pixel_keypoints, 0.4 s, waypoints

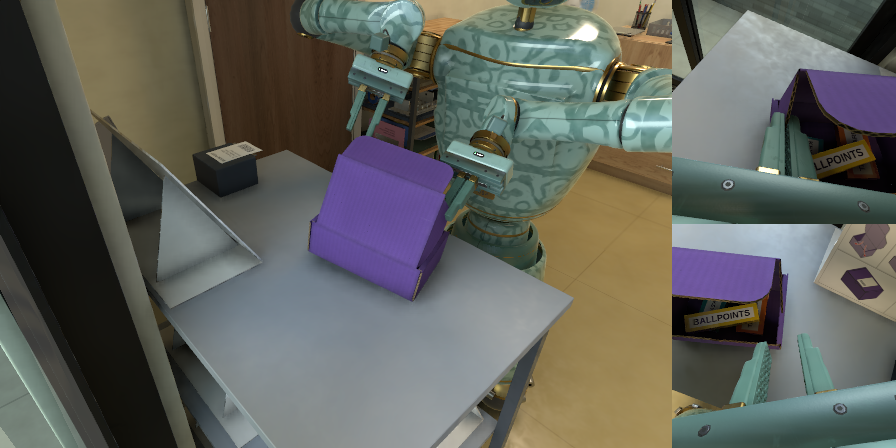R 47 -181 832, -37 93 7, -93 -37 4, 28. L 187 -21 739, -57 79 -23, -77 -41 49, 2. Base. Camera 534, 0 -83 -55

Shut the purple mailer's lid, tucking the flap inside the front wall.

R552248436544355476519343447 L644402502605481500615487503 B500500500
